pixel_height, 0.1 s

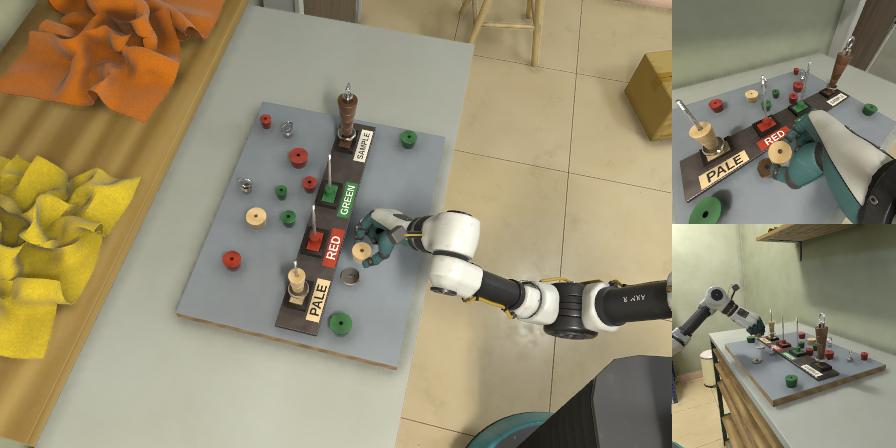R 52 1060 577, -49 85 -19, -36 0 93, 18, tips 15 23 124, 15 67 125, 7 44 65, -10 40 59, -21 40 53. Base. Camera 1162, 0 86 52, 100 0 0

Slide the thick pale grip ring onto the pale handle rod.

R343248144500500500485t500509499i501491498m500501498r500501499l500501498 B500500500
